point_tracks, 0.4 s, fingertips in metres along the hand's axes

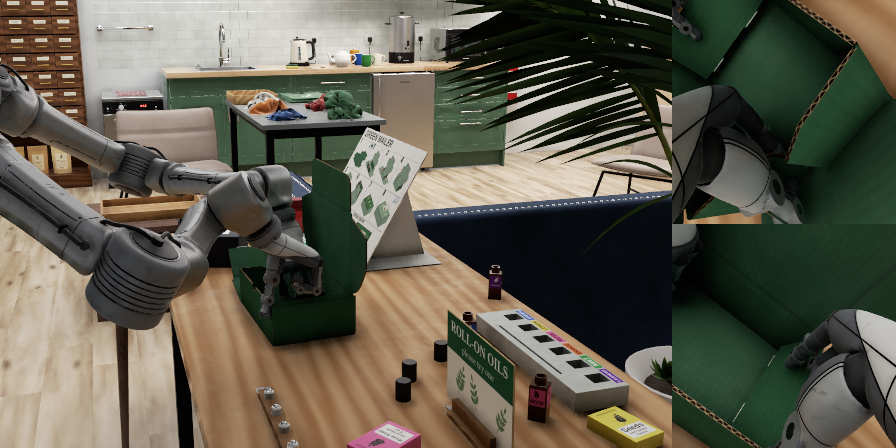R -74 142 1423, -3 96 28, 90 -10 42, 67, tips 9 -8 134, 17 104 136, 7 47 80, -11 43 71. L -88 145 1657, 15 85 50, -31 -44 84, 0, tips 18 -39 122, 21 -53 120, 7 -49 68, -11 -47 60. Base. Camera 571, -1 -97 -26
0: (294.4, 238.5, 1.390)
1: (270.5, 306.5, 1.405)
2: (316.0, 299.7, 1.441)
3 thumb: (0.009, -0.008, 0.134)
4 index: (0.017, 0.104, 0.136)
5 middle: (0.007, 0.047, 0.080)
6 ring: (-0.011, 0.043, 0.071)
10: (282.1, 244.3, 1.597)
11: (291.3, 290.6, 1.666)
12: (293.9, 295.6, 1.649)
13 thumb: (0.018, -0.039, 0.122)
14 index: (0.021, -0.053, 0.120)
15 middle: (0.007, -0.049, 0.068)
16 ring: (-0.011, -0.047, 0.060)
base: (0.000, 0.000, 0.000)

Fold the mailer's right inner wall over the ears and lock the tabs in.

0: (300.3, 238.3, 1.382)
1: (276.6, 309.1, 1.375)
2: (315.4, 301.5, 1.435)
3 thumb: (0.009, -0.010, 0.133)
4 index: (0.014, 0.102, 0.136)
10: (282.3, 248.9, 1.602)
11: (291.1, 294.8, 1.671)
12: (293.8, 299.9, 1.654)
13 thumb: (0.021, -0.066, 0.110)
14 index: (0.023, -0.038, 0.111)
15 middle: (0.007, -0.049, 0.067)
